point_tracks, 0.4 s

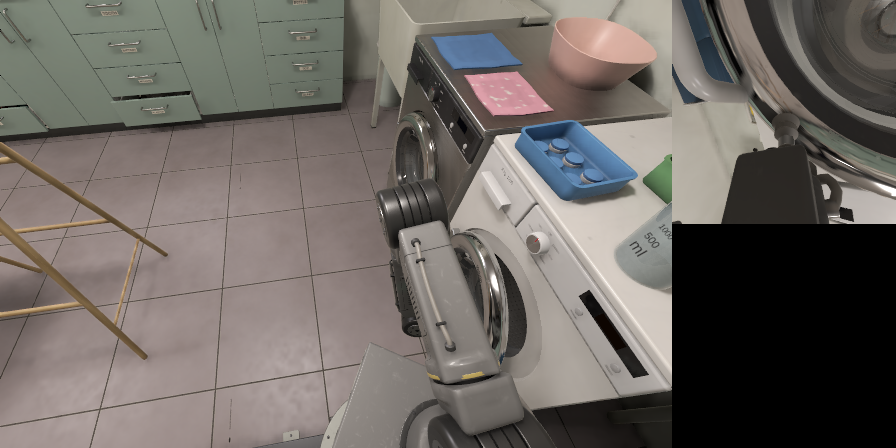R 369 311 762, 88 43 21, 25 -79 55, 40. Camera 1348, 0 -59 -81
0: (440.9, 327.3, 0.737)
1: (478.6, 356.0, 0.746)
2: (478.3, 332.2, 0.779)

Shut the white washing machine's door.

0: (459.8, 337.8, 0.741)
1: (500.5, 362.5, 0.747)
2: (497.2, 338.2, 0.782)
